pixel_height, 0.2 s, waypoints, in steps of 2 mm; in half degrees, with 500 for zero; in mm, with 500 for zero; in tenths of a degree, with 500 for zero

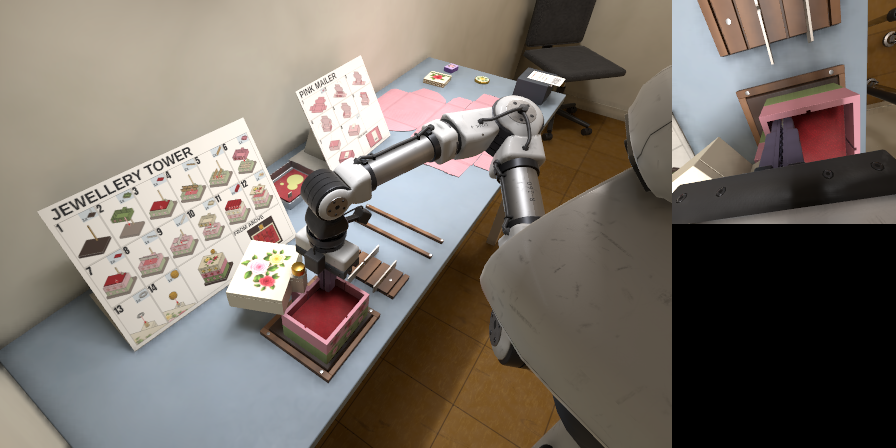R -9 646 509, 1 100 0, 80 -1 -60, 2. Base. Camera 1525, 1 69 72, 100 -1 0

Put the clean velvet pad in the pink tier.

R326284437500500500498 B500500500
